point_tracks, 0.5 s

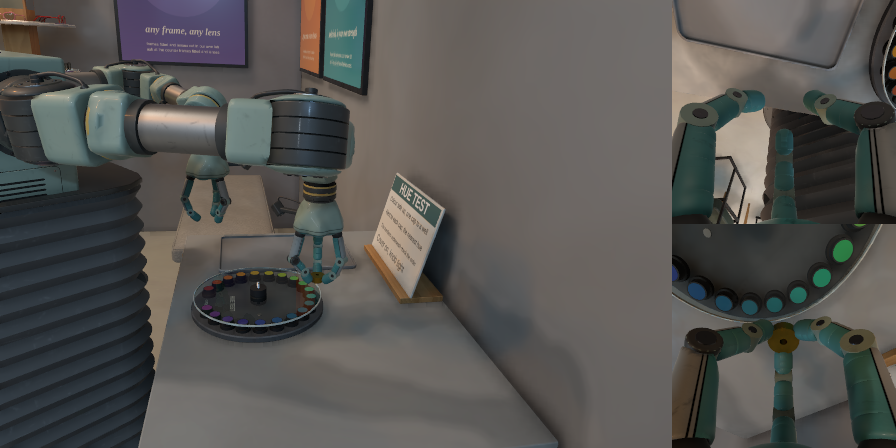R -35 95 953, -4 94 33, 85 -14 51, 21, tips 0 -19 145, 16 9 146, -17 9 145. L -289 -23 1156, -5 94 33, 80 23 -56, 39, tips 0 28 147, 24 -14 147, -24 -13 146. Base. Camera 491, 5 -94 -33
0: (318.2, 213.0, 0.913)
1: (306.9, 275.6, 0.942)
2: (325.8, 271.3, 0.964)
3: (0.000, -0.019, 0.145)
4: (0.016, 0.009, 0.146)
5: (-0.017, 0.009, 0.145)
10: (206.8, 161.7, 1.117)
11: (217.4, 216.1, 1.140)
12: (200.4, 210.3, 1.173)
13: (0.000, 0.028, 0.147)
14: (0.024, -0.014, 0.147)
15: (-0.024, -0.013, 0.146)
base: (0.000, 0.000, 0.000)

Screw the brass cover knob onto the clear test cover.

0: (265.2, 208.3, 0.927)
1: (260.6, 270.1, 0.956)
2: (270.1, 265.8, 0.977)
3: (0.000, -0.004, 0.138)
4: (-0.002, -0.002, 0.135)
5: (0.003, -0.002, 0.134)
10: (206.8, 161.6, 1.117)
11: (217.5, 216.1, 1.139)
12: (200.4, 210.3, 1.173)
13: (0.000, 0.027, 0.147)
15: (-0.024, -0.014, 0.147)
